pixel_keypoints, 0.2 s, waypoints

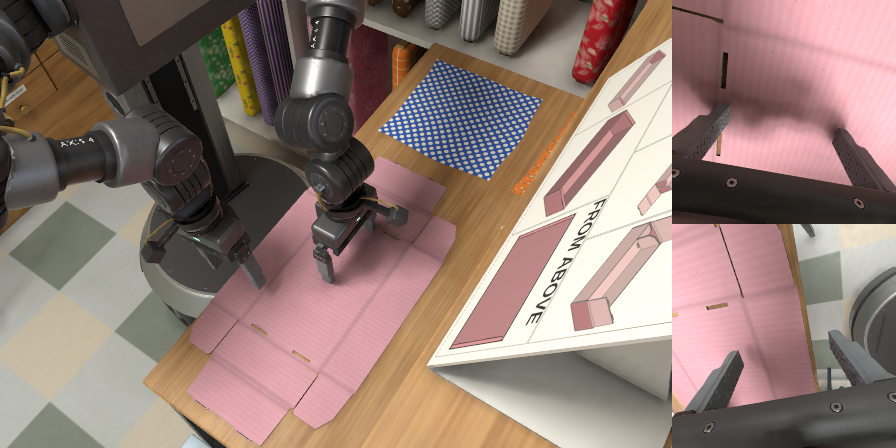R -159 73 995, 29 65 70, -77 -27 57, 91. L 22 41 1026, 8 56 83, -57 71 -42, 110. Base. Camera 887, -8 -56 -83

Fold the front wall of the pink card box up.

R364493507423583500378554504 L506475506488583504533494506
